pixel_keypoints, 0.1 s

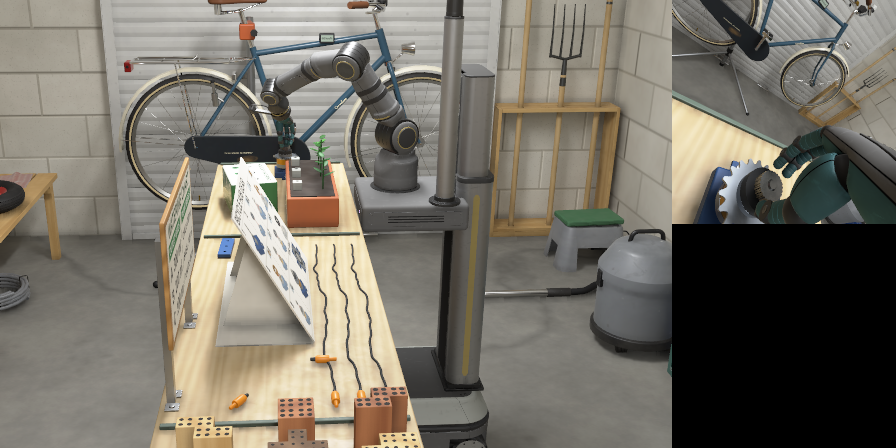R -165 -261 2627, -1 94 35, 39 -32 86, 34, tips 13 16 104, 20 62 105, 5 63 105. Base. Camera 766, 0 -94 -34

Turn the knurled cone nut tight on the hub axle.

R448324500450382499447376500t499500500i500500500m500500500 B500500500
